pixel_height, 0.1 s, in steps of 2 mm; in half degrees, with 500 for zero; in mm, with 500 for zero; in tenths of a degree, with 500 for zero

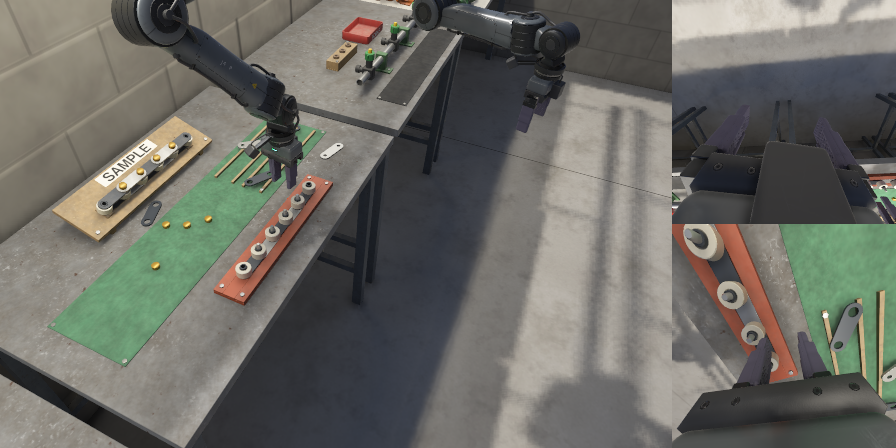R -120 800 958, 0 100 0, -82 0 57, 39. L 522 685 1080, 0 100 0, -65 0 -76, 94. Base. Camera 1726, 1 71 71, 100 -2 0

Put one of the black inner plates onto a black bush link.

R273173460500517500500 L531117521 B500500500
